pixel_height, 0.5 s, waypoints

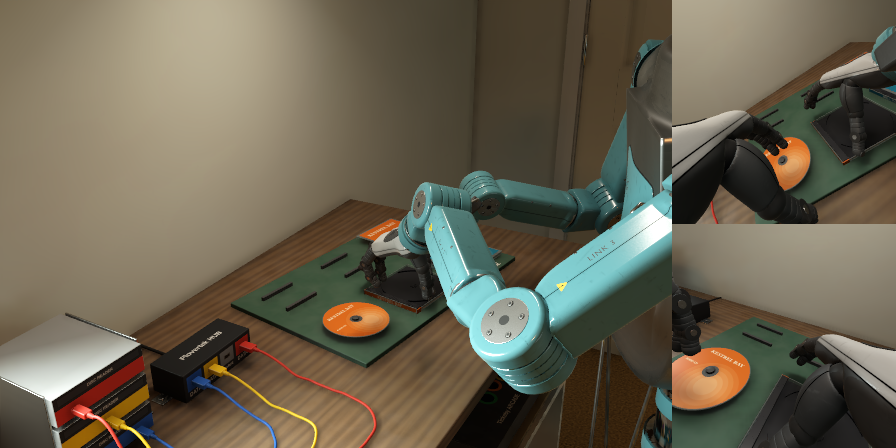R 90 625 1196, -34 87 -37, -80 -6 59, 96, tips 15 -25 116, 21 119 116, 4 119 117. L 92 569 1074, 15 96 22, 79 2 -62, 76, tips 15 -1 124, 21 -92 126, 4 -93 125. Base. Camera 678, -1 39 92, 100 3 0

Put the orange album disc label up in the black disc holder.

R357305048486501514500t500498498i500500500m500500500 L419319114486479501499t500499500i500500500m500501500 B500500500
